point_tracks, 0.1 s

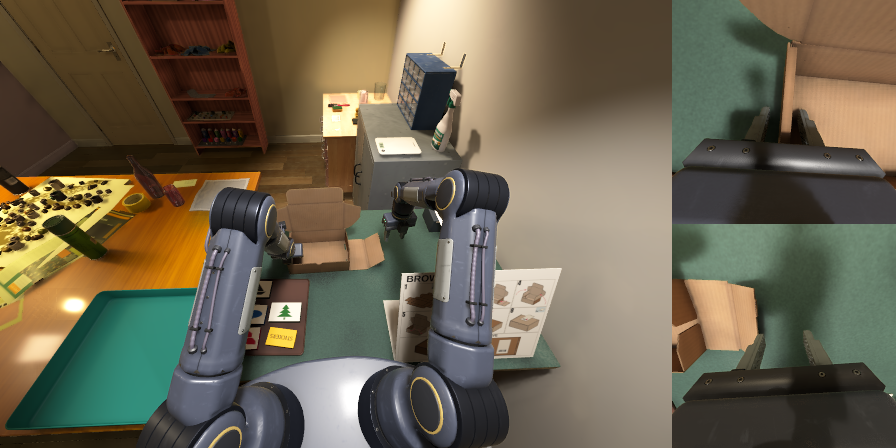R 226 50 877, 0 67 74, 98 -15 13, 55. L -180 122 912, -4 24 97, 100 -6 5, 40. Base. Head -6 48. Camera 781, 0 -67 -74
0: (399.6, 214.2, 0.788)
1: (383.9, 237.3, 0.872)
2: (402.1, 234.2, 0.882)
10: (285.3, 249.5, 0.795)
11: (298.1, 252.7, 0.913)
12: (283.0, 253.7, 0.910)
base: (0.000, 0.000, 0.000)
head: (-0.104, 0.837)

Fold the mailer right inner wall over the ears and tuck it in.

0: (402.2, 219.3, 0.814)
1: (386.4, 240.3, 0.901)
2: (404.7, 239.0, 0.906)
10: (285.7, 251.1, 0.799)
11: (298.2, 253.6, 0.918)
12: (283.2, 254.6, 0.914)
head: (-0.101, 0.837)
